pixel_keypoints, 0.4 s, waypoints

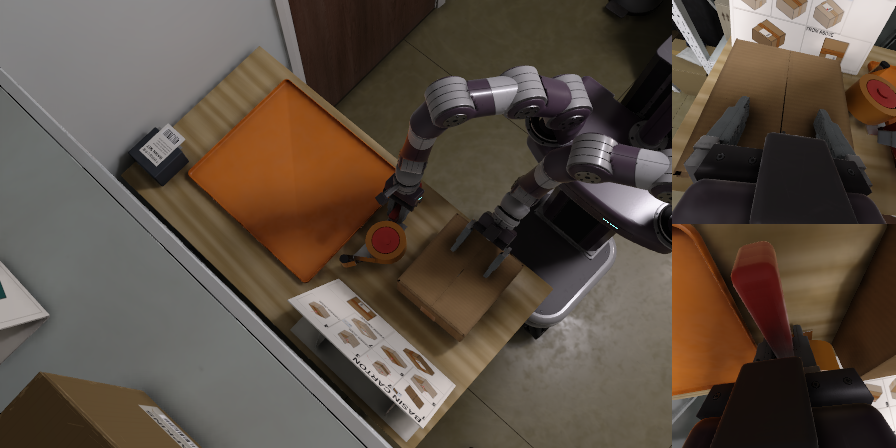R 167 -27 1833, -10 59 80, 78 54 -30, 26. L 348 91 1719, -54 77 34, -74 -63 25, 94. Base. Camera 2649, -7 -30 -95

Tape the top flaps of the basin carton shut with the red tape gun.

R563442471561483471566489473 L663500502616533503651575503 B500500500
